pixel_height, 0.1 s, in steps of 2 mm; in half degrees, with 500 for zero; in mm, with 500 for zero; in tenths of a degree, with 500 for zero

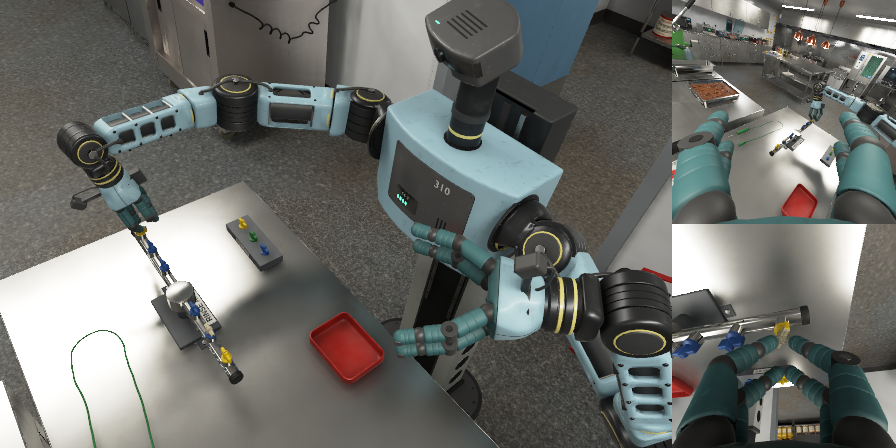R -354 768 764, 27 95 14, -46 0 89, 10, tips 19 -13 130, 19 13 130, -19 8 128, -19 -8 128. L 118 447 354, -95 19 25, 20 -24 95, 112, tips 19 66 131, 19 -66 131, -19 -66 131, -19 66 131. Base. Camera 1738, 4 70 71, 100 -6 0

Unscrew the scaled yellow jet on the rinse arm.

R149215488493538503547t499470500i500525501m500528503r500472503 L415287646 B500500500
